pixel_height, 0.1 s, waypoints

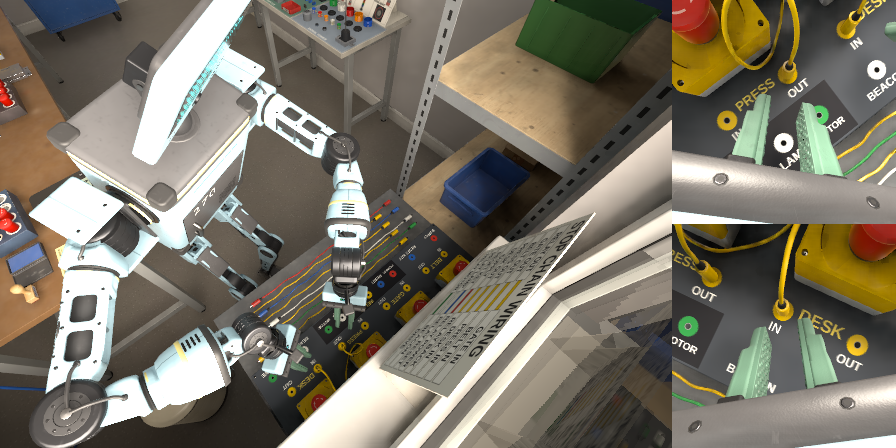R -97 890 94, 49 85 -19, -23 -9 -97, 24. L 10 875 190, -2 86 -51, -99 7 16, 24. Base. Camera 983, -1 87 50, 100 1 0

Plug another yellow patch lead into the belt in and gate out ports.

R296355113498495511496 L346307123510504496496 B500500500
